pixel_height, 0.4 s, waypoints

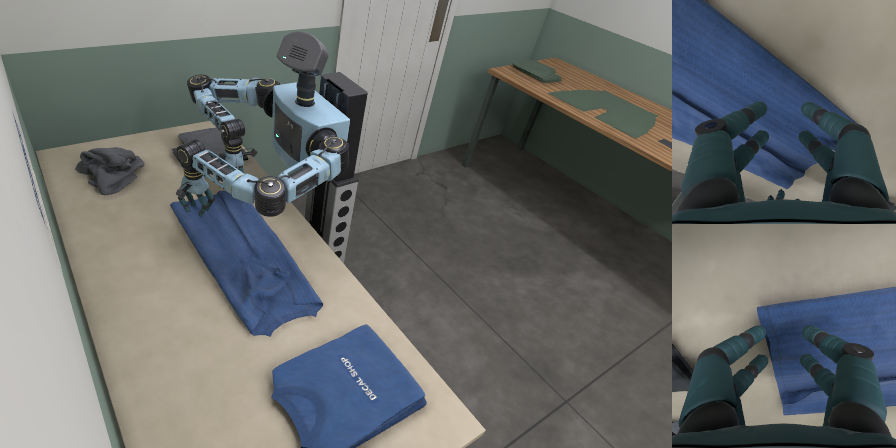R -272 1072 1493, -1 100 -1, 44 -1 -90, 37, tips 19 -26 131, 19 27 131, -19 27 131, -19 -27 131. L -356 1034 1261, 1 100 0, -94 1 35, 35, tips 19 26 131, 19 -25 131, -19 -26 131, -19 25 131. Base. Camera 1148, 7 64 77, 99 -12 0

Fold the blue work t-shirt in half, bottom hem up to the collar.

R233183056501484499499t500500500i500499500m500500500r500501500 L183199066501557501499t500499500i500500500r500500500 B500500500
